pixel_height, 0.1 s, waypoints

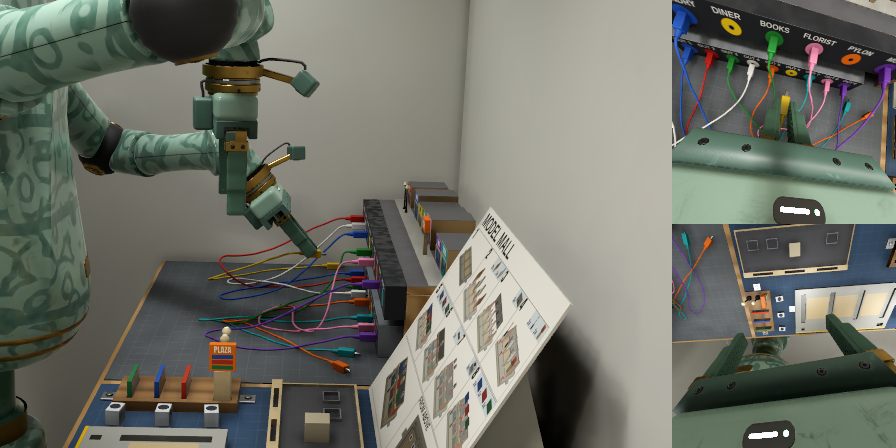R -115 240 1171, 0 100 0, 18 0 -98, 110. L -31 416 1608, 64 76 3, 3 1 -100, 11. Base. Camera 539, 1 23 97, 100 -3 0

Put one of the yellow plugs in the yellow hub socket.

R230193299 L332282067500498500489 B500500500
